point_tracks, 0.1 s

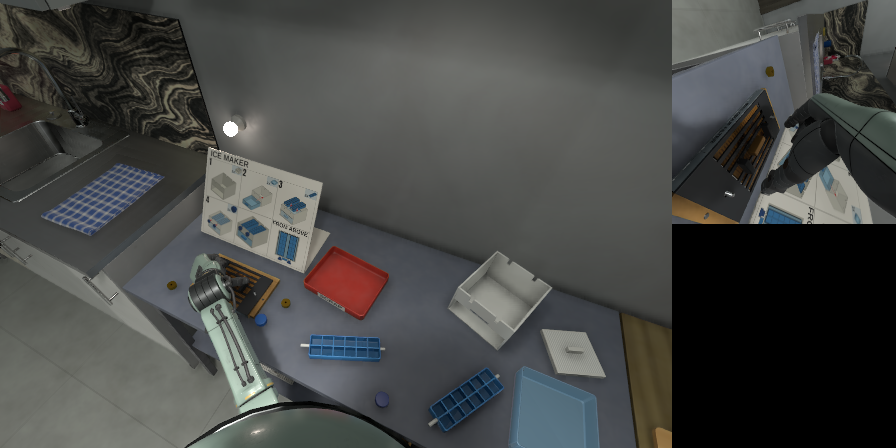R -320 146 949, 29 7 95, -90 -32 30, 69, tips 19 -2 150, 23 118 151, 7 55 111, -13 49 79. Base. Head -18 47. Camera 881, 0 -68 -73
0: (197.6, 276.2, 0.835)
1: (238.5, 278.2, 0.936)
2: (214.2, 267.2, 0.963)
3: (0.019, -0.002, 0.150)
4: (0.023, 0.118, 0.151)
5: (0.007, 0.055, 0.111)
6: (-0.013, 0.049, 0.079)
base: (0.000, 0.000, 0.000)
head: (-0.314, 0.822)

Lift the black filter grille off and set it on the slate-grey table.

0: (197.7, 276.2, 0.835)
1: (240.2, 278.9, 0.934)
2: (212.6, 266.4, 0.965)
3: (0.020, -0.012, 0.147)
4: (0.020, 0.125, 0.149)
5: (0.008, 0.053, 0.091)
head: (-0.312, 0.822)
